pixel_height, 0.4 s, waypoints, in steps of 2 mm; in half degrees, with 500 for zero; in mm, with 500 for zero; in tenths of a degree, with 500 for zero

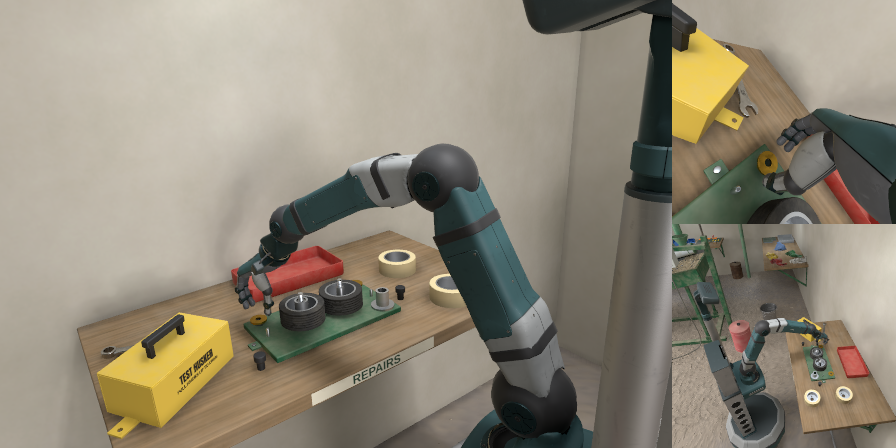R -209 523 967, 0 100 0, -76 0 65, 45, tips 15 17 125, 24 77 125, 6 77 125. Base. Camera 1434, -2 34 94, 100 7 0

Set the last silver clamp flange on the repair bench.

R277284480500507500501t500499500i500501500m500501500
